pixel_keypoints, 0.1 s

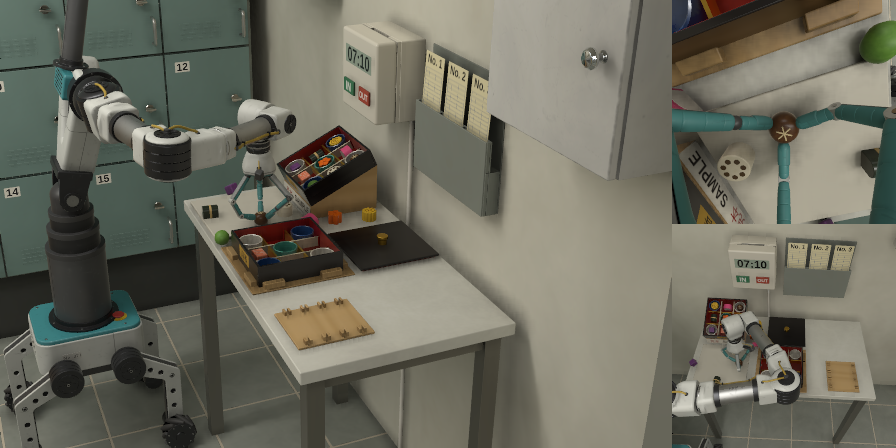R -192 1 2443, 0 91 42, -91 -18 38, 30, tips 0 -21 167, 19 11 167, -18 10 167. Base. Camera 1047, 0 -90 -43

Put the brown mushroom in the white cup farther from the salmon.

R424424495431491496419487494t500503499i495497498m505497497 B500500500
